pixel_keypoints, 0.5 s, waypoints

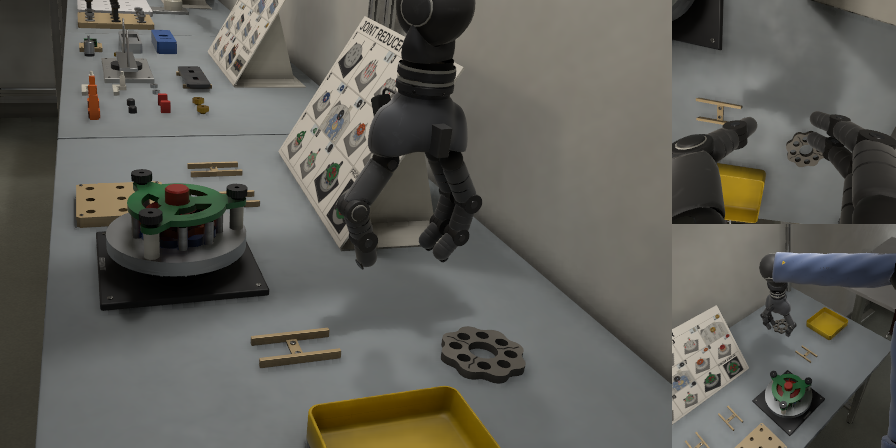R 77 23 810, -8 91 42, 90 -12 43, 68, tips 0 -47 176, 15 43 176, -15 43 176. Base. Camera 450, 8 -91 -41

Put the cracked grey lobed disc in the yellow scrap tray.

R673481453625647447682614467t500501498i500502500m500502500 B500500500
